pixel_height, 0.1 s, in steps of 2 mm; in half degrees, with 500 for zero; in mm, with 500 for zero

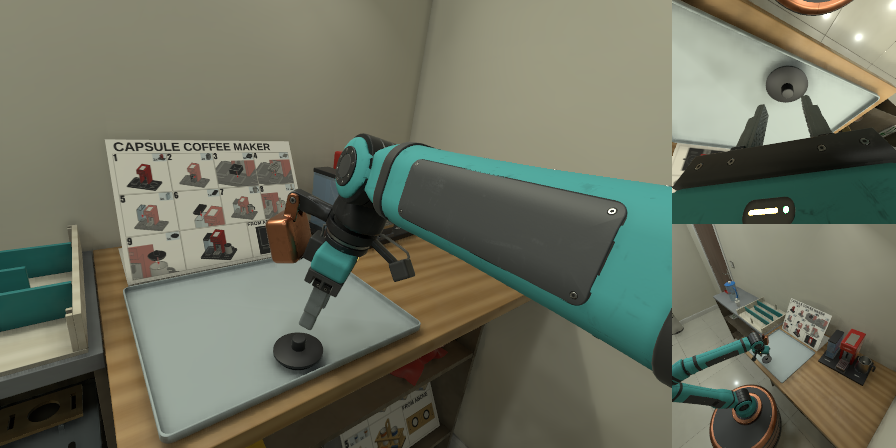R -3 297 438, -27 96 9, -30 1 -96, 47. Camera 1250, 3 34 94, 100 -9 0

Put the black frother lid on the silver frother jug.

R308318469499500500500
